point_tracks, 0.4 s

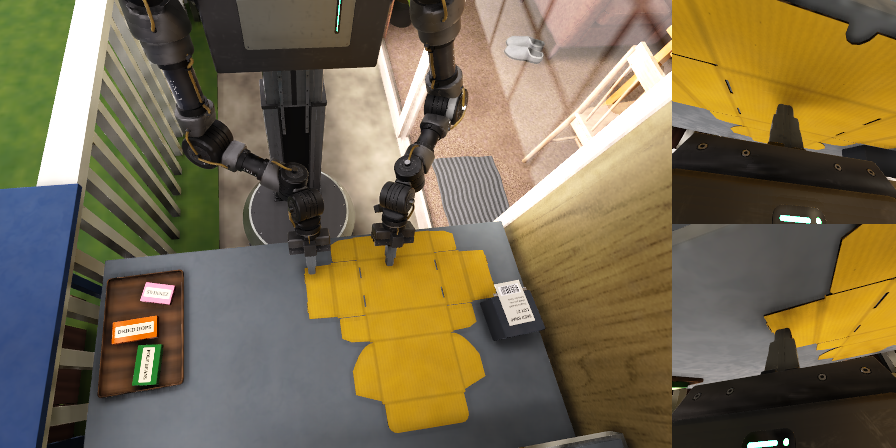R -69 128 1020, 4 85 53, 99 -10 9, 0. L 156 107 1047, -2 85 52, 99 -7 15, 0. Base. Camera 1023, 8 -40 -91
0: (307.5, 232.8, 0.956)
1: (307.2, 268.4, 1.019)
2: (314.2, 267.6, 1.020)
10: (392.7, 224.9, 0.984)
11: (391.8, 259.5, 1.048)
12: (385.1, 260.1, 1.045)
base: (0.000, 0.000, 0.000)

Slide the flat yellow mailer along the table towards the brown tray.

0: (308.5, 235.0, 0.970)
1: (307.2, 270.1, 1.032)
2: (314.2, 269.4, 1.035)
10: (390.4, 227.5, 0.998)
11: (390.4, 261.3, 1.063)
12: (383.9, 262.0, 1.061)
